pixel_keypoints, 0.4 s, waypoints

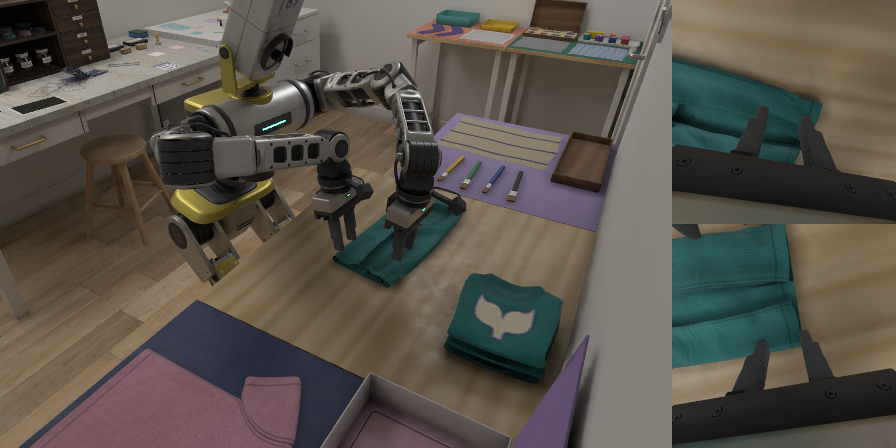R 19 33 1037, 15 88 45, -57 45 -68, 36. L 136 50 989, -7 80 60, -58 46 -68, 37. Base. Camera 660, 1 -83 -56

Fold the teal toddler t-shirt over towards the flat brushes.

R502452507 L562481502547564501560542501 B500500500
